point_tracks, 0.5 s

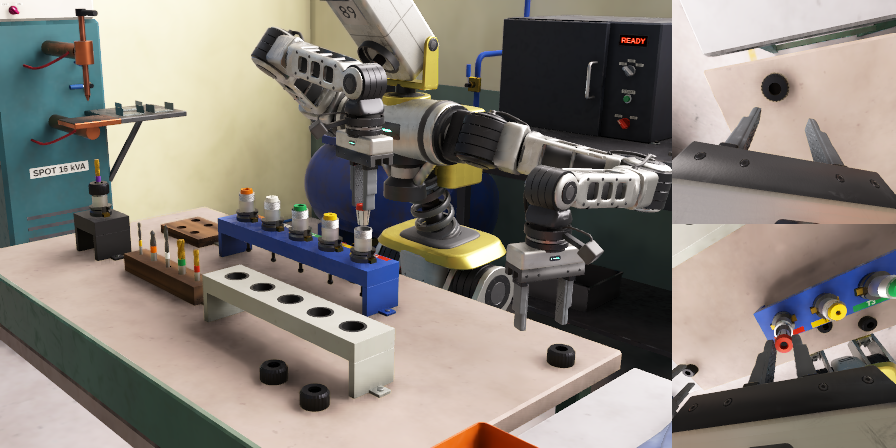R 48 -40 1455, 0 96 28, -53 -24 81, 24. L 318 147 1278, 0 96 29, -95 9 -31, 63. Base. Camera 561, 0 -96 -28
0: (363.0, 132.8, 1.422)
1: (369.2, 202.8, 1.438)
2: (355.4, 197.5, 1.473)
10: (545.7, 243.9, 1.244)
11: (516.6, 320.9, 1.265)
12: (562.9, 314.1, 1.291)
base: (0.000, 0.000, 0.000)

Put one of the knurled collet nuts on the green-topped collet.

0: (363.0, 132.8, 1.422)
1: (365.3, 201.4, 1.447)
2: (359.0, 198.9, 1.464)
10: (566.8, 256.7, 1.227)
11: (539.0, 336.0, 1.242)
12: (580.8, 326.3, 1.278)
